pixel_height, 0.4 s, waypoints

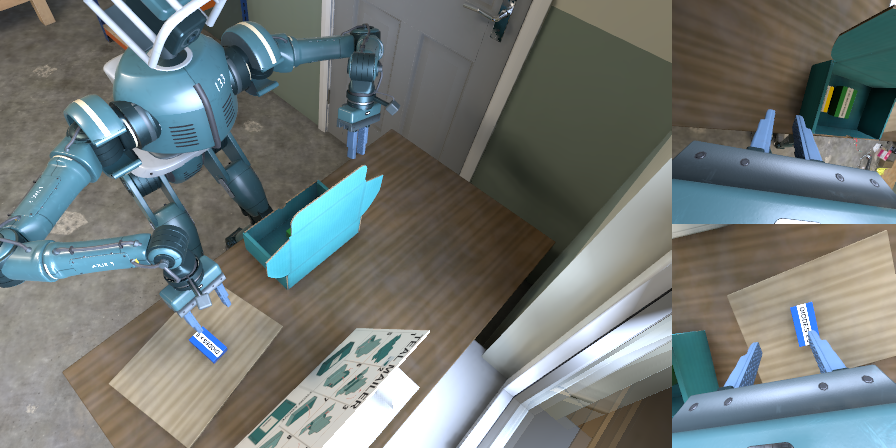R -210 893 381, 22 96 -17, -64 1 -77, 65. L 96 845 805, 0 93 -37, -68 -27 -68, 26. Base. Camera 986, 4 82 57, 100 -5 0

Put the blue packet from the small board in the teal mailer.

R201331085499497500500 L356150142 B500500500
